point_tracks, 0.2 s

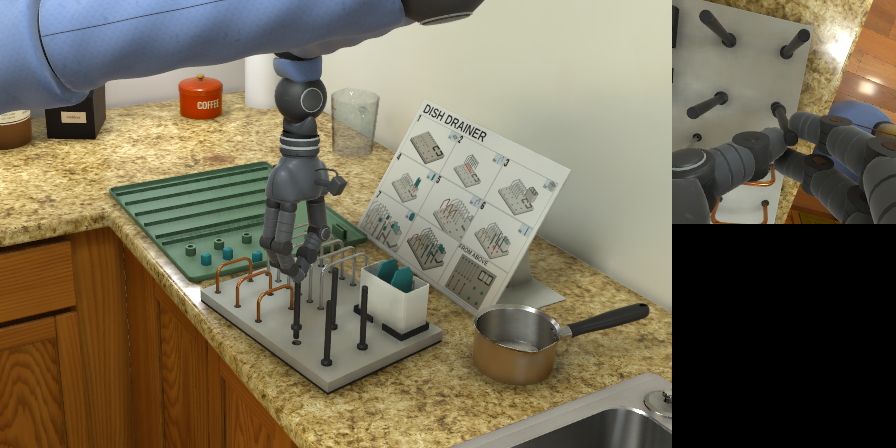R -60 65 1449, -3 96 28, -67 19 -72, 0, tips 0 -9 176, 15 13 178, -15 3 175. Base. Camera 839, 4 -90 -43
0: (297.7, 189.7, 1.415)
1: (300.5, 263.2, 1.456)
2: (291.5, 266.1, 1.442)
3: (0.000, -0.009, 0.176)
4: (0.015, 0.013, 0.178)
5: (-0.015, 0.003, 0.175)
base: (0.000, 0.000, 0.000)

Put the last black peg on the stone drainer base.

0: (297.2, 192.0, 1.416)
1: (300.7, 265.3, 1.457)
2: (291.8, 268.3, 1.443)
3: (0.000, 0.004, 0.170)
4: (0.015, -0.005, 0.170)
5: (-0.015, -0.001, 0.173)
